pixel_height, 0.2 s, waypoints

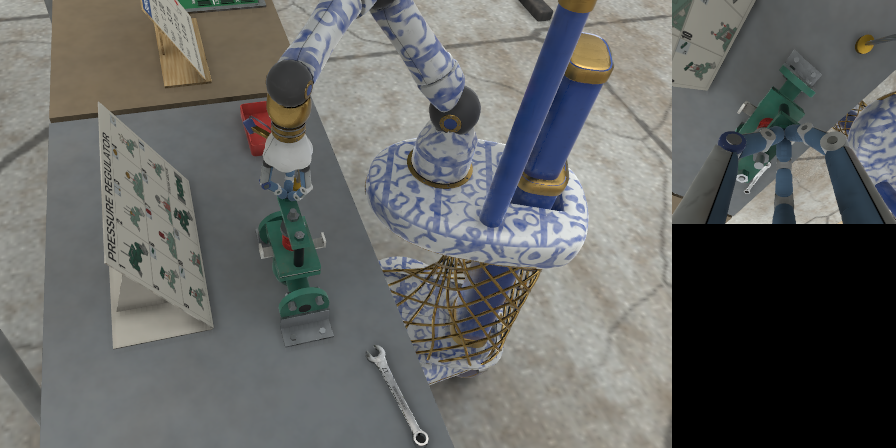R -38 839 800, -1 100 0, 91 1 41, 4, tips 0 -8 144, 9 5 145, -9 5 145. Base. Camera 1063, 5 76 65, 100 -7 0

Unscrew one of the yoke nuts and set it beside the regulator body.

R286192222500508500496t500497500i498500498m502499498 B500500500
